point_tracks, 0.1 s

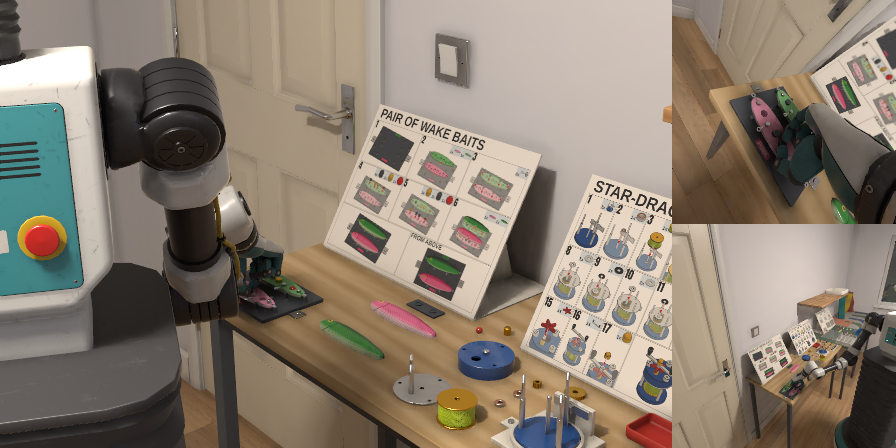R -149 122 1880, 2 92 38, 37 -36 85, 2, tips 18 34 106, 18 57 108, 7 45 62, -10 42 56, -22 42 51. Base. Camera 837, -2 -93 -38
0: (247.4, 229.4, 1.835)
1: (248.2, 294.4, 1.871)
2: (253.6, 289.3, 1.890)
3: (0.018, 0.034, 0.106)
4: (0.018, 0.057, 0.108)
5: (0.007, 0.045, 0.062)
6: (-0.010, 0.042, 0.056)
7: (-0.022, 0.042, 0.051)
base: (0.000, 0.000, 0.000)

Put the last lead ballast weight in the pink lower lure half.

0: (247.4, 229.8, 1.835)
1: (247.4, 295.6, 1.868)
2: (254.5, 289.0, 1.893)
3: (0.017, 0.030, 0.107)
4: (0.018, 0.062, 0.108)
5: (0.007, 0.045, 0.063)
7: (-0.021, 0.041, 0.052)
